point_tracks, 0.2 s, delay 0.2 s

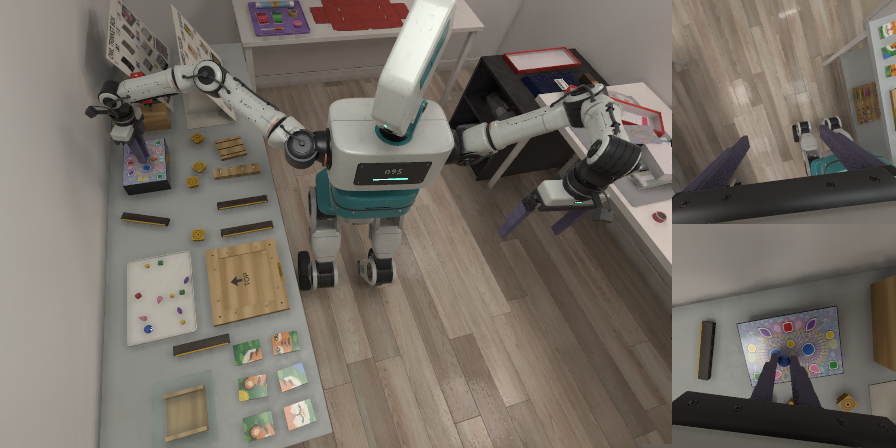R -662 -232 1262, -10 53 84, 5 -85 53, 23. L 460 14 864, -10 51 85, -99 4 -15, 128. Base. Camera 1121, 10 -51 -85
0: (129.6, 129.8, 1.161)
1: (140.6, 160.3, 1.251)
2: (144.7, 151.0, 1.273)
10: (562.2, 200.1, 0.762)
11: (501.1, 230.4, 0.853)
12: (558.3, 227.5, 0.875)
base: (0.000, 0.000, 0.000)

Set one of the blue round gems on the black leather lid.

0: (128.4, 120.6, 1.186)
1: (140.0, 150.4, 1.279)
2: (142.8, 142.1, 1.299)
10: (562.1, 200.3, 0.762)
11: (501.0, 230.6, 0.853)
12: (558.3, 227.7, 0.875)
